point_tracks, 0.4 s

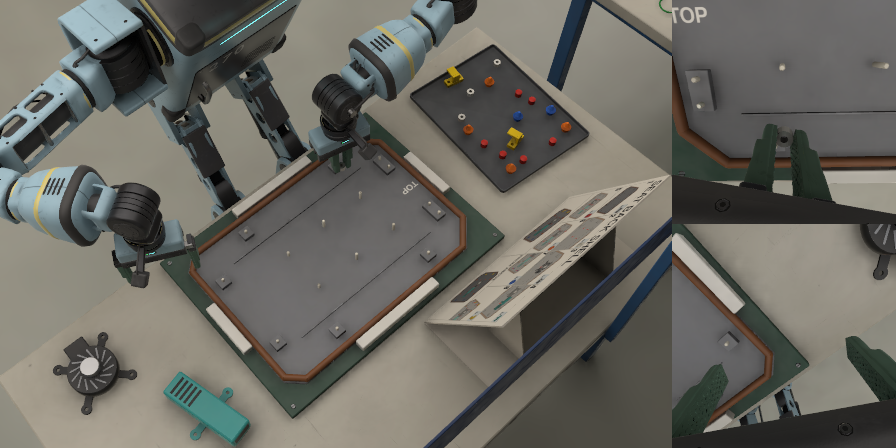R -313 81 1455, 4 49 87, -97 23 -9, 110. L 11 -123 1632, 4 49 87, -89 41 -19, 15. Base. Camera 1438, -3 -48 -87
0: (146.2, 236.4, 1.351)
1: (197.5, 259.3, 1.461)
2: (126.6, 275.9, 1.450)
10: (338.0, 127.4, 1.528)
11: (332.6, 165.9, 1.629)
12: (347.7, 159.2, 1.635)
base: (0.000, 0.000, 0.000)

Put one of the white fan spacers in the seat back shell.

0: (146.1, 236.4, 1.351)
1: (197.4, 259.3, 1.461)
2: (126.6, 275.9, 1.450)
10: (338.1, 127.3, 1.528)
11: (335.8, 164.5, 1.630)
12: (344.7, 160.5, 1.634)
base: (0.010, -0.018, 0.000)
